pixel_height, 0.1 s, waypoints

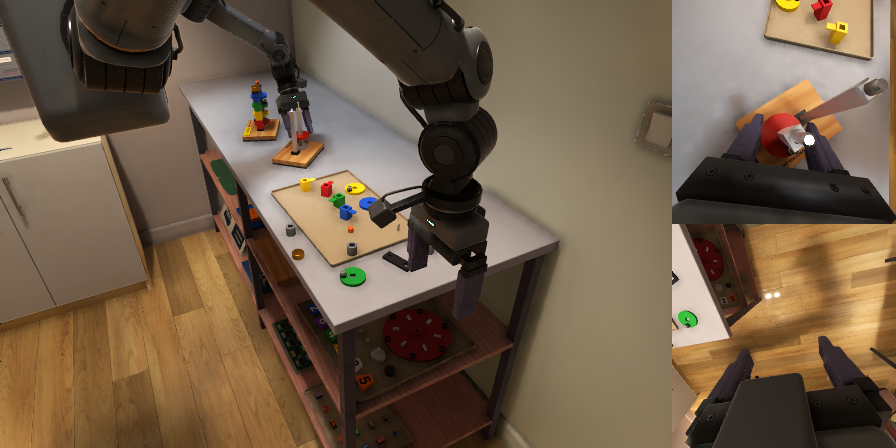R 128 427 474, 0 100 0, 43 0 -90, 94. L -134 606 1420, 25 84 -49, -89 -1 -46, 57. Base. Camera 686, -2 57 82, 100 3 0

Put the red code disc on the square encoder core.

R439282259 L300139050501500500490 B500500499
